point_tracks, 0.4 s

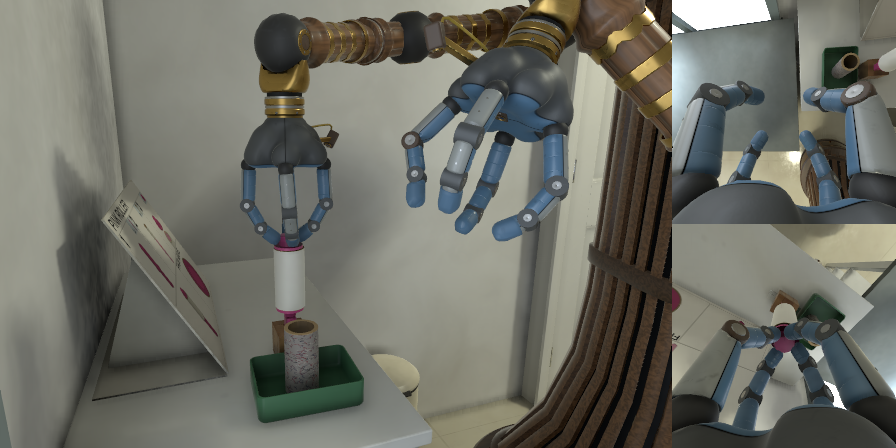R -76 14 706, 0 97 24, 9 24 -97, 21, tips 0 -20 178, 20 -6 177, 7 21 177, -21 6 177. L 134 -17 478, -42 91 -3, -81 -36 47, 78, tips 0 49 179, 48 0 179, 0 -49 178, -49 0 179. Camera 394, 0 -97 -23
0: (285.2, 156.3, 0.678)
1: (287.5, 228.7, 0.726)
2: (287.2, 235.4, 0.686)
3: (0.000, -0.020, 0.178)
4: (0.020, -0.006, 0.177)
5: (0.007, 0.021, 0.177)
6: (-0.021, 0.006, 0.177)
10: (504.2, 107.6, 0.482)
11: (418.1, 192.5, 0.501)
12: (503.4, 223.7, 0.455)
13: (0.000, 0.049, 0.179)
14: (0.048, 0.000, 0.179)
15: (0.000, -0.049, 0.178)
16: (-0.049, 0.000, 0.179)

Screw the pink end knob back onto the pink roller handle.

0: (284.8, 154.0, 0.677)
1: (288.0, 226.3, 0.728)
2: (286.2, 233.6, 0.683)
3: (0.000, -0.023, 0.178)
4: (0.023, -0.005, 0.177)
5: (0.007, 0.024, 0.178)
6: (-0.024, 0.006, 0.177)
10: (504.1, 107.7, 0.482)
11: (417.9, 192.5, 0.501)
12: (503.4, 223.8, 0.455)
14: (0.049, 0.000, 0.179)
